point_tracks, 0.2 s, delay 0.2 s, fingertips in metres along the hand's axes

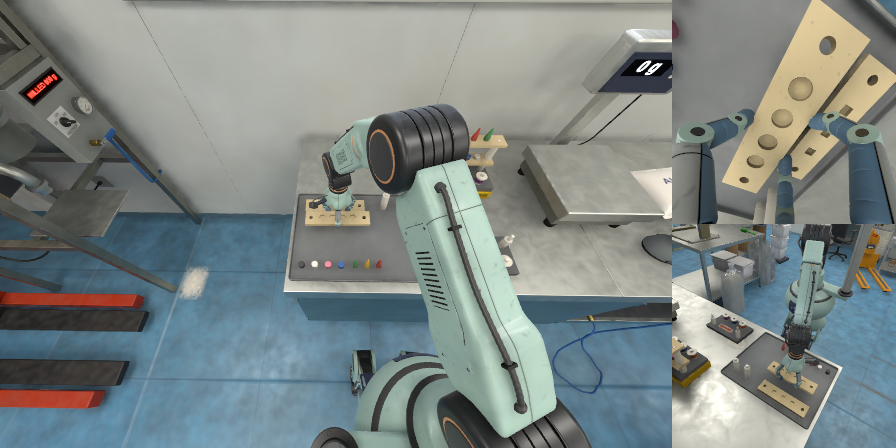R 7 -35 861, 0 52 86, 1 -86 52, 65, tips 0 -45 147, 32 20 146, -33 21 146. Base. Camera 781, 0 -52 -86
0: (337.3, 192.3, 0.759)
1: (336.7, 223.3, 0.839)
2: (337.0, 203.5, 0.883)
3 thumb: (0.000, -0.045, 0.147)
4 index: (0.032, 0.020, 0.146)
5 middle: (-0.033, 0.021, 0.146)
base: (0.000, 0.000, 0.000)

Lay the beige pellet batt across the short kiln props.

0: (363.9, 186.1, 0.712)
1: (360.6, 217.8, 0.796)
2: (359.8, 200.7, 0.833)
3 thumb: (0.000, -0.027, 0.143)
4 index: (0.027, 0.007, 0.143)
5 middle: (-0.029, 0.007, 0.143)
